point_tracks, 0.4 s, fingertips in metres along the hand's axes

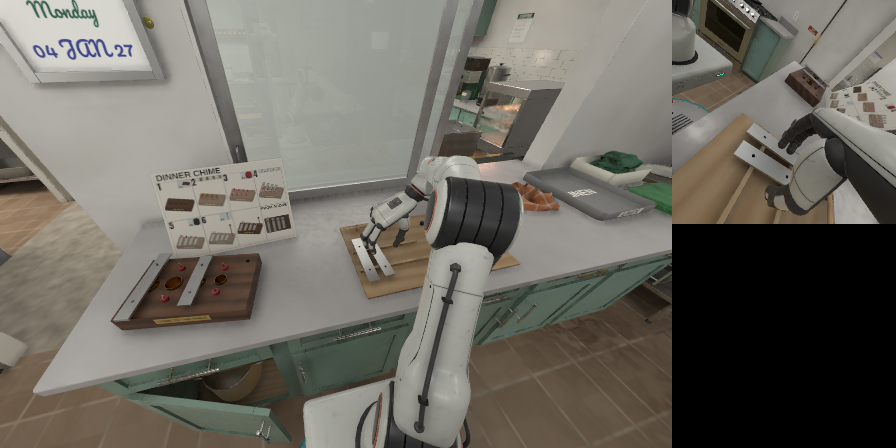R 171 75 790, -2 78 63, -96 16 -23, 70, tips 21 21 176, 34 112 178, 9 112 178, -14 57 94, -30 56 85. Base. Camera 1563, 0 -77 -64
0: (389.5, 217.3, 0.715)
1: (394.9, 242.1, 0.801)
2: (371.6, 246.6, 0.780)
3 thumb: (0.021, 0.021, 0.176)
4 index: (0.034, 0.112, 0.178)
5 middle: (0.009, 0.112, 0.178)
6 ring: (-0.014, 0.057, 0.094)
7 little: (-0.030, 0.056, 0.085)
base: (0.000, 0.000, 0.000)

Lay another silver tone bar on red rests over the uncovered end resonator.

0: (389.9, 221.5, 0.730)
1: (395.6, 245.2, 0.815)
2: (372.7, 250.0, 0.795)
3 thumb: (0.022, 0.021, 0.176)
